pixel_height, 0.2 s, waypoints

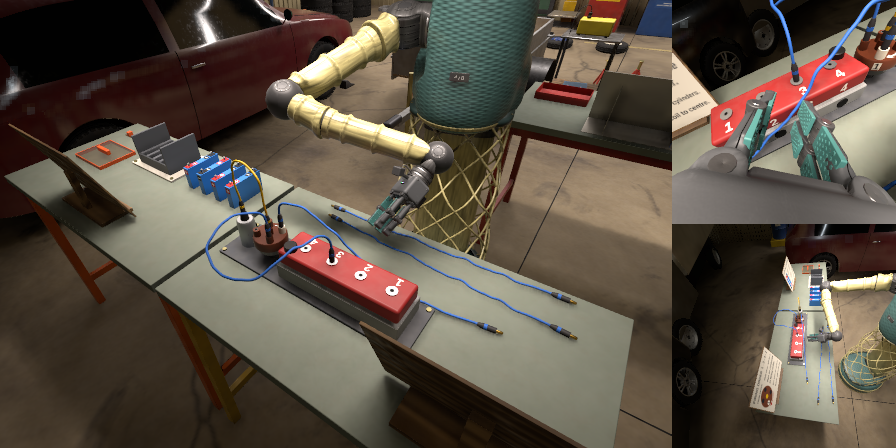R 95 627 775, -67 53 -52, -31 44 84, 32. Camera 815, -2 63 78, 100 4 0

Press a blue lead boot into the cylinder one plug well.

R399230186501507485500
